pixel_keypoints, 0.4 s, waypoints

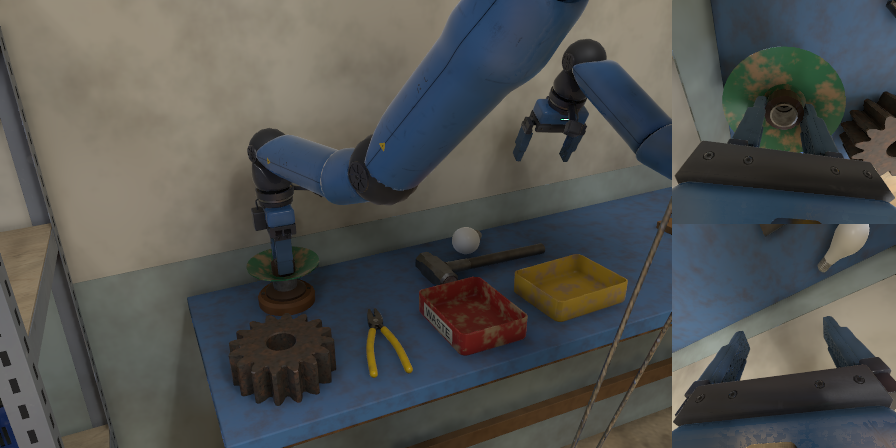R 436 -150 1235, -9 68 73, -99 0 -12, 94. L -103 72 1122, 7 91 40, 27 37 -89, 45. Base. Camera 595, -7 -91 -40

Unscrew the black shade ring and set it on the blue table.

R723324501728394501678393501 L440468500459557516434552484 B500500500
